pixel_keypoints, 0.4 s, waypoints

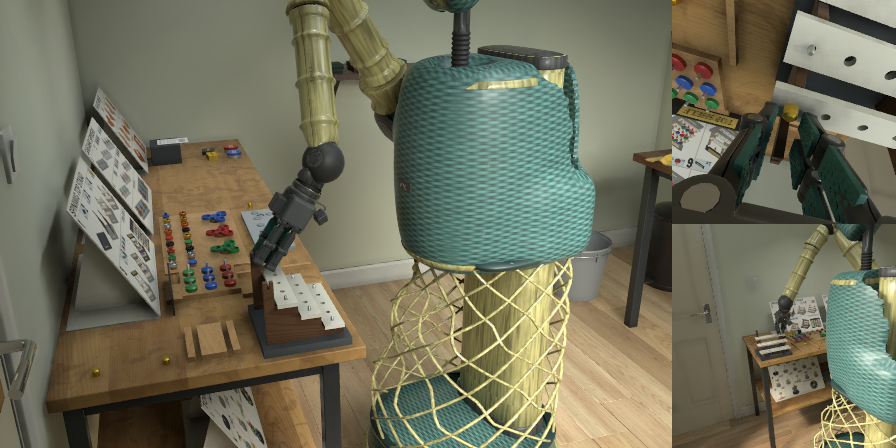R -147 67 1438, -52 84 15, 27 34 -90, 25. Base. Camera 711, -3 -93 -36

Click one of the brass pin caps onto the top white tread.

R466457504434523504440536501 B500500500
